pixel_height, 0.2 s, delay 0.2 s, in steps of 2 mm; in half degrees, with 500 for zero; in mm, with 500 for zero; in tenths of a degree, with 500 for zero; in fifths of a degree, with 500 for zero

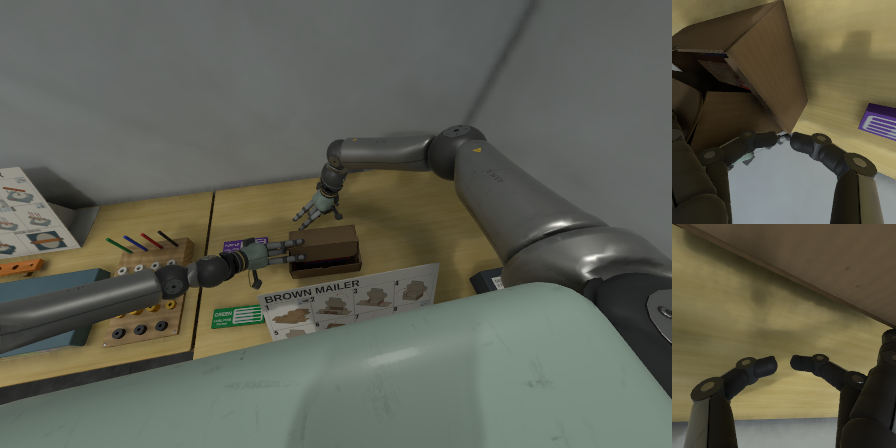R -55 712 484, -22 98 4, -81 -16 -56, 13, tips 0 -16 129, 23 103 129, 0 14 131, -23 101 131. L -181 665 327, 52 62 59, -85 45 27, 12, tips 0 15 128, 23 -107 124, 0 -14 130, -23 -103 129. Base. Head -12 58. Camera 1537, 0 85 53, 100 0 0

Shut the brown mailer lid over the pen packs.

R320215412501498500499i500501499m500500500r500502499 L278251429516493508501t500500500i500502502m500500500r500500500 B500500500
